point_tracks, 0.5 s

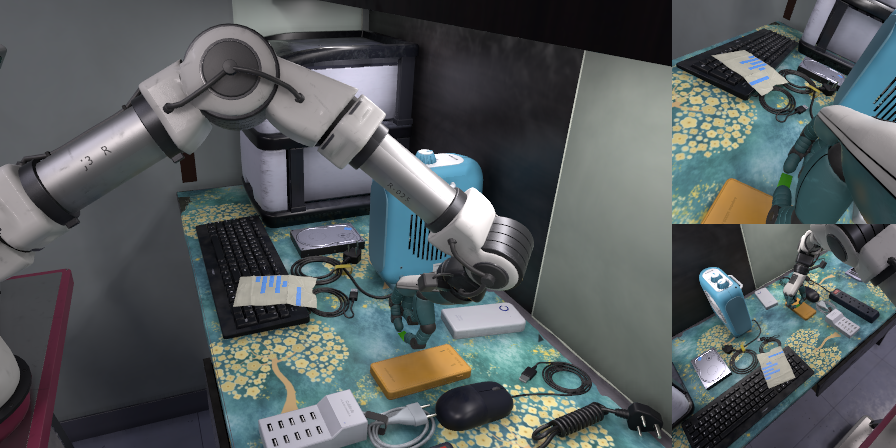R 104 175 826, -21 91 37, -34 -42 84, 8, tips 17 30 107, 18 62 108, 6 43 73, -10 40 64. Camera 567, 1 -90 -43
0: (423.4, 268.6, 0.782)
1: (406.4, 342.1, 0.815)
2: (398.4, 331.4, 0.838)
3: (0.017, 0.030, 0.107)
4: (0.018, 0.062, 0.108)
5: (0.006, 0.043, 0.073)
6: (-0.010, 0.040, 0.064)

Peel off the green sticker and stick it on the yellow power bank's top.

0: (443.8, 284.7, 0.772)
1: (425.7, 358.7, 0.804)
2: (417.0, 347.7, 0.827)
3: (0.017, 0.031, 0.106)
6: (-0.010, 0.040, 0.065)
